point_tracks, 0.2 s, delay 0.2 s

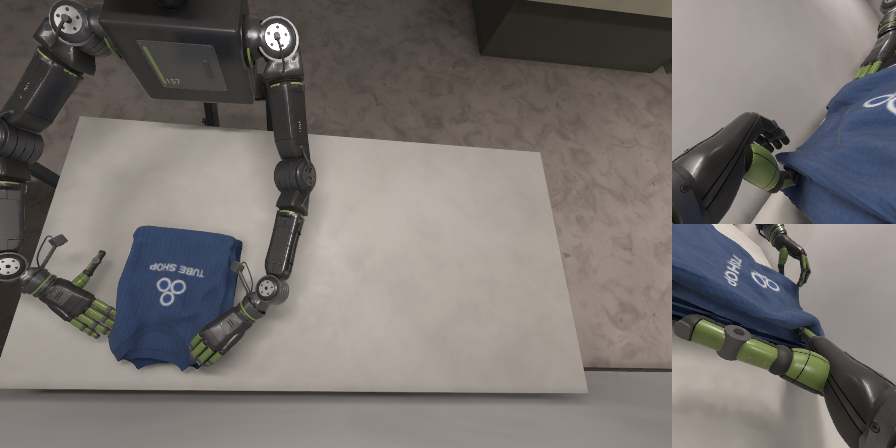R -627 219 853, 12 44 89, 83 44 -34, 96, tips 123 3 33, 27 144 97, 3 154 101, -18 145 97, -40 121 88. L -323 296 776, -55 62 56, 52 -27 81, 39, tips 15 -19 124, 21 -73 126, 4 -74 125, -12 -74 122, -27 -76 109. Base. Camera 1740, 10 -31 -95
0: (66.0, 292.7, 0.747)
1: (92.9, 292.5, 0.873)
2: (117.9, 314.9, 0.834)
3: (0.123, 0.003, 0.033)
4: (0.027, 0.144, 0.097)
5: (0.003, 0.154, 0.101)
6: (-0.018, 0.145, 0.097)
7: (-0.040, 0.121, 0.088)
10: (221.6, 321.1, 0.709)
11: (214.7, 335.9, 0.800)
12: (194.2, 349.8, 0.752)
13: (0.015, -0.019, 0.124)
14: (0.021, -0.073, 0.126)
15: (0.004, -0.074, 0.125)
16: (-0.012, -0.074, 0.122)
17: (-0.027, -0.076, 0.109)
base: (0.000, 0.000, 0.000)

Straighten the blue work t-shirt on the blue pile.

0: (66.2, 292.8, 0.747)
1: (92.9, 292.5, 0.873)
2: (118.0, 314.9, 0.835)
3: (0.122, 0.002, 0.032)
4: (0.027, 0.143, 0.097)
5: (0.004, 0.153, 0.103)
6: (-0.018, 0.145, 0.098)
7: (-0.040, 0.122, 0.086)
10: (221.8, 321.0, 0.709)
11: (212.4, 337.4, 0.794)
12: (197.0, 347.9, 0.758)
13: (0.015, -0.026, 0.124)
14: (0.021, -0.063, 0.126)
15: (0.004, -0.065, 0.125)
16: (-0.012, -0.066, 0.122)
17: (-0.027, -0.067, 0.109)
